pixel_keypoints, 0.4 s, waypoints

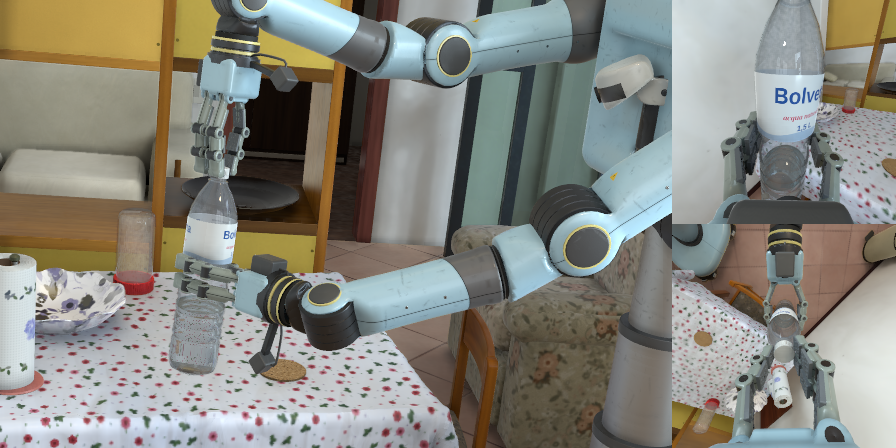R -155 -74 1488, -15 98 16, -58 5 -81, 26. L -185 61 1515, -78 -23 59, 61 -4 79, 58. Camera 838, 10 -95 -29

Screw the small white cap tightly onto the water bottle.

R395283500391419490377417510 L428599500382562498345567501
